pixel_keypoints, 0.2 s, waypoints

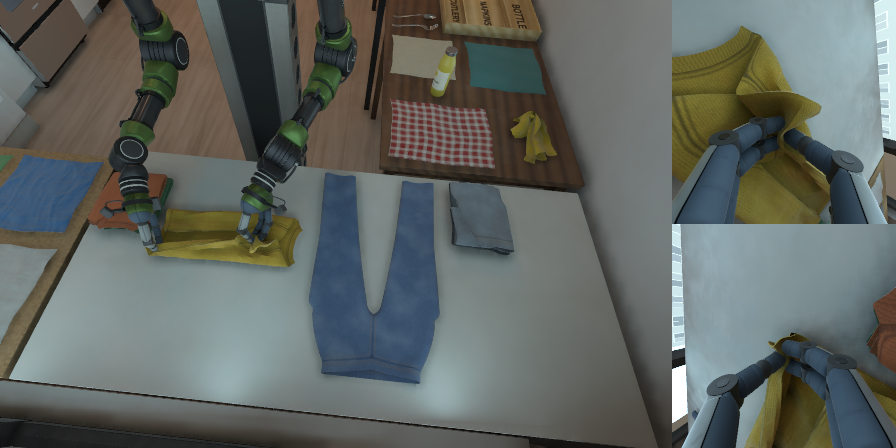R -477 57 860, 3 86 50, -37 -46 81, 0, tips 0 -6 143, 12 6 145, -12 7 145. L -219 37 868, -20 86 46, -54 29 -79, 0, tips 0 7 142, 12 -7 145, -12 -8 144. Base. Camera 838, 3 -48 -88

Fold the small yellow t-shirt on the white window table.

R305469511318534504319528505t500510496i500491496m500491496 L421458500413522496421516504t500492496i500507497m500507497
